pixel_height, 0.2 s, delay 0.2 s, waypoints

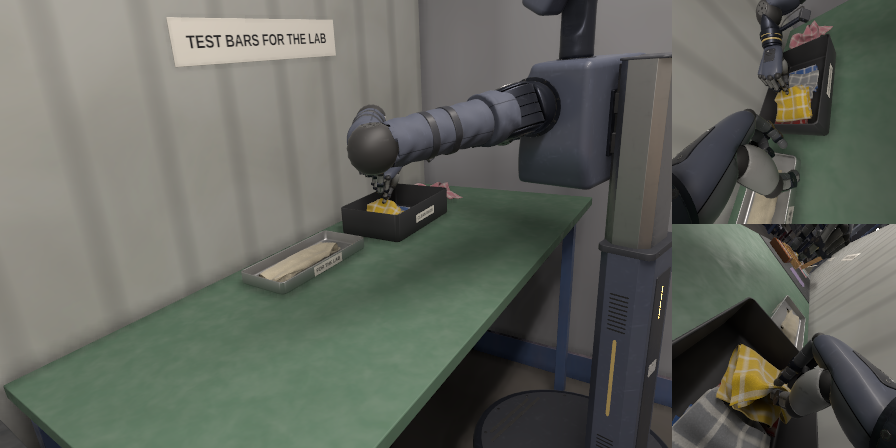R 118 436 1541, -31 95 -11, -50 -26 -83, 0, tips 14 29 124, 18 45 123, 6 45 63, -10 43 56, -22 42 50. L 91 327 1294, 0 100 0, -2 0 -100, 20, tips 15 -23 124, 15 -72 126, 7 -43 74, -10 -41 66, -22 -39 60. Base. Camera 530, -3 31 95, 100 9 0

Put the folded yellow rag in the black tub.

R384204074498499502499t502510497i501491496m500499501r500500500l500500500 L379186203500501500499t500501501i500501500m500500500r500500500l500500500 B500500499
